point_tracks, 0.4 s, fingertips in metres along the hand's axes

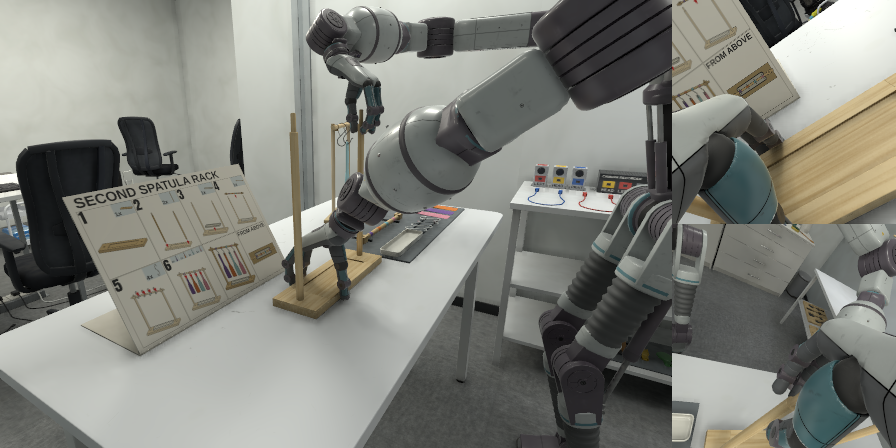R 62 -243 955, 0 96 29, 58 23 -78, 30, tips 21 34 153, 34 83 155, 9 84 154. L -38 138 887, -1 95 31, 87 16 -46, 107, tips 20 7 153, 29 -123 156, 5 -119 155. Base. Camera 420, -1 -95 -30
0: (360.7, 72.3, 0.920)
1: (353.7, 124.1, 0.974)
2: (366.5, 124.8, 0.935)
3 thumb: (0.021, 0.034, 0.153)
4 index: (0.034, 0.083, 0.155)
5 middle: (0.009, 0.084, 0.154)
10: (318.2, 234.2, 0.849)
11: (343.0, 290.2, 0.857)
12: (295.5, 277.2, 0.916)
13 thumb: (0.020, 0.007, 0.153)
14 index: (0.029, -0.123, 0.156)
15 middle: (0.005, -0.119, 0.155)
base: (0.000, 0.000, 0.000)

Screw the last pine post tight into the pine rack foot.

0: (360.1, 72.3, 0.915)
1: (349.8, 124.5, 0.958)
2: (369.4, 124.7, 0.945)
3 thumb: (0.021, 0.033, 0.153)
5 middle: (0.010, 0.083, 0.154)
10: (317.8, 236.8, 0.850)
11: (340.8, 291.6, 0.861)
12: (298.7, 281.0, 0.913)
13 thumb: (0.020, -0.012, 0.156)
14 index: (0.029, -0.118, 0.157)
15 middle: (0.005, -0.113, 0.155)
